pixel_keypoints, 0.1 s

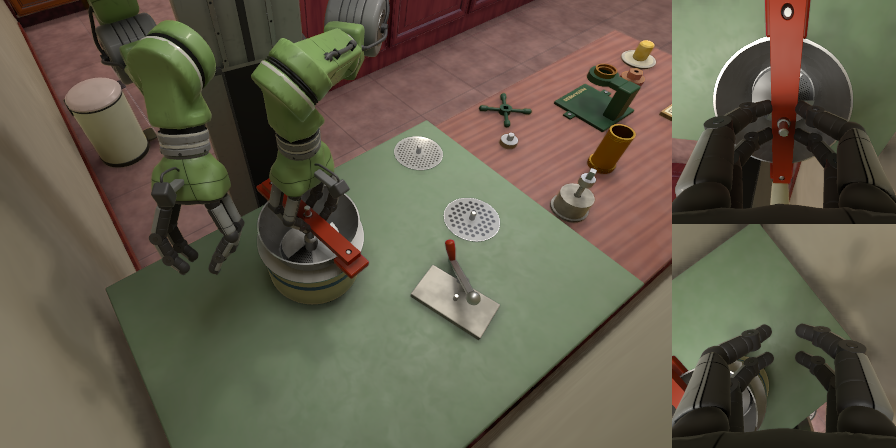R -186 48 583, 1 91 41, -100 0 2, 26, tips 18 -21 146, 18 21 146, -18 21 147, -18 -21 146. L -47 -16 695, 2 61 79, -74 54 -40, 21, tips 18 18 146, 18 -19 146, -18 -19 146, -18 18 146. Base. Camera 707, -3 -60 -80

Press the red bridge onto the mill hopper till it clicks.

R354426500t500500500i500500500m500500500r500500500 L466412513465495516477483507t500466480i500547467m500547468r500453467 B500500500
